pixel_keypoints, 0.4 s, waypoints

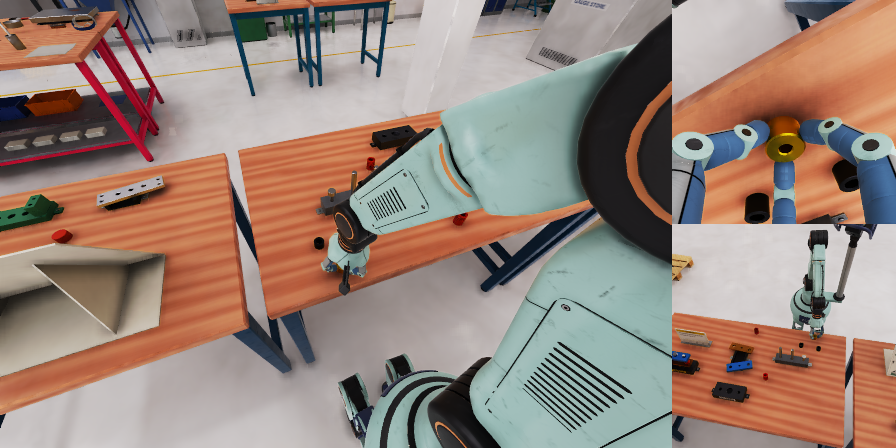R 17 104 620, -10 47 88, -78 -58 22, 29, tips 0 -22 147, 19 11 147, -20 12 147. Base. Head -20 52. Camera 575, 0 -62 -78

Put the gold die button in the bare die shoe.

R513532500510564503501554497t500518490i477486485m524486485 E499497
